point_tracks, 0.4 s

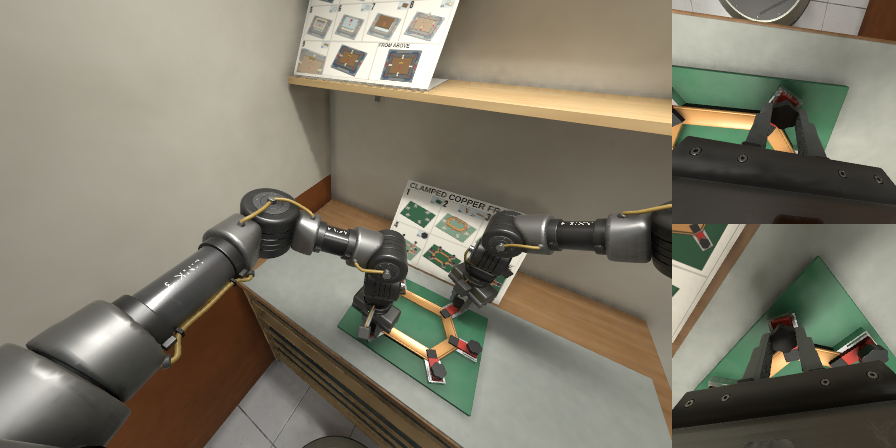R 371 236 678, 0 76 65, 39 60 -70, 30. L 98 283 622, 0 76 65, -76 -43 50, 30. Base. Camera 689, 0 -76 -65
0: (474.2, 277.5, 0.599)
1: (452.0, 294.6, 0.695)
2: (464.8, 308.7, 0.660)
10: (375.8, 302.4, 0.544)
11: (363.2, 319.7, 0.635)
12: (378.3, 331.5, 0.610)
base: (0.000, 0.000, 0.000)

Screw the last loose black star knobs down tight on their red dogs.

0: (474.1, 277.6, 0.600)
1: (453.8, 295.4, 0.694)
2: (462.8, 307.8, 0.663)
10: (375.9, 302.4, 0.544)
11: (365.1, 319.8, 0.635)
12: (376.4, 331.3, 0.610)
